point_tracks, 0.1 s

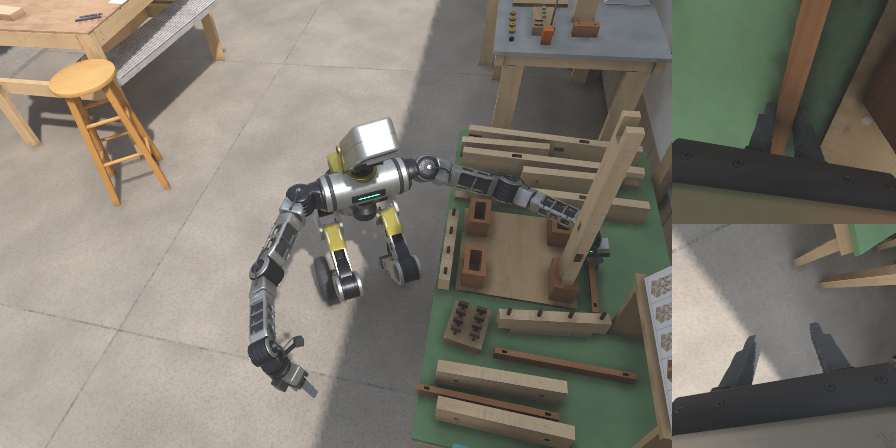R -89 465 1341, 48 66 58, 75 3 -66, 59. L 898 146 1679, 38 67 64, -89 6 46, 21. Base. Camera 1459, -10 -66 -74
0: (280.2, 367.5, 1.271)
1: (293.5, 384.9, 1.366)
2: (313.5, 392.1, 1.315)
10: (589.0, 242.5, 1.603)
11: (583.7, 264.8, 1.689)
12: (596.9, 264.5, 1.670)
base: (0.000, 0.000, 0.000)

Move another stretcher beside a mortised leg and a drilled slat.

10: (588.7, 242.3, 1.602)
11: (583.3, 264.5, 1.688)
12: (596.5, 264.3, 1.669)
